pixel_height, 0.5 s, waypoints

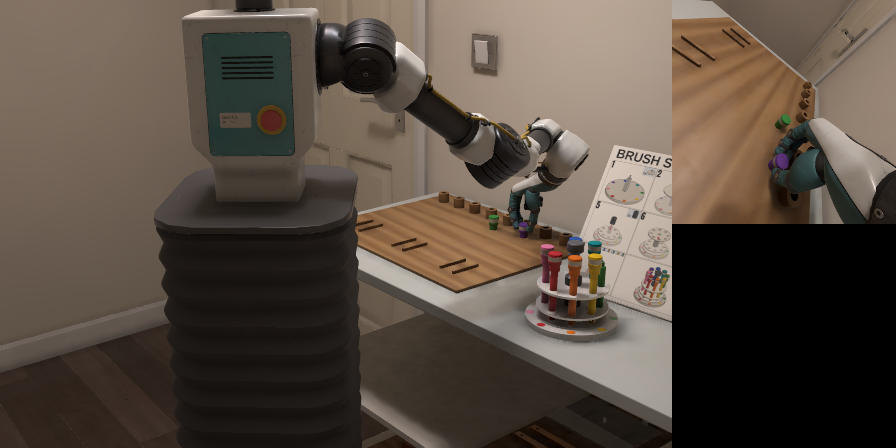R 415 654 1884, -2 100 3, -50 -3 86, 18, tips 15 31 125, 24 63 126, 7 63 126, -10 40 66, -21 39 59. Base. Camera 691, -1 32 95, 100 3 0

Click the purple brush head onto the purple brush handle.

R524208077500500500483t503530487i498486494m499487493r500500496l501500496 B500500500
